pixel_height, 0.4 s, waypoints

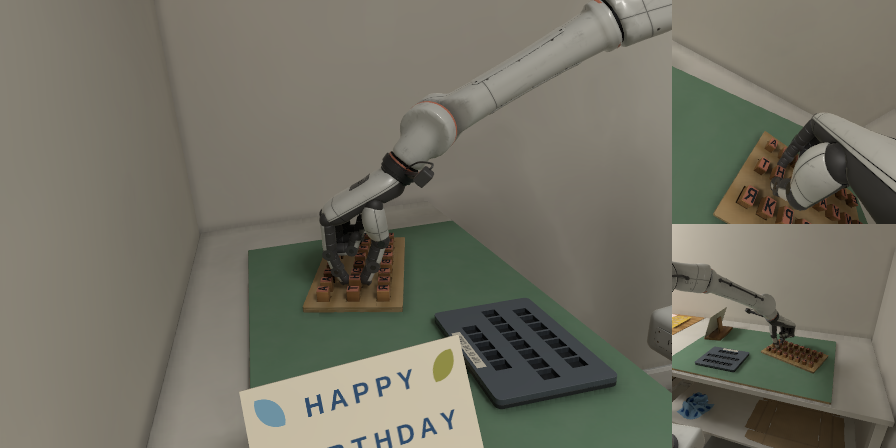R -2 379 787, -4 100 1, -99 -4 15, 5, tips 21 46 176, 23 83 178, 9 62 102, -14 57 90, -30 56 82. Base. Camera 431, -3 34 94, 100 9 0

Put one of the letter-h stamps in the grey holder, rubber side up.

R370261088503493497495t502519494i503484494m500500493r500501494l501502495 B500500500
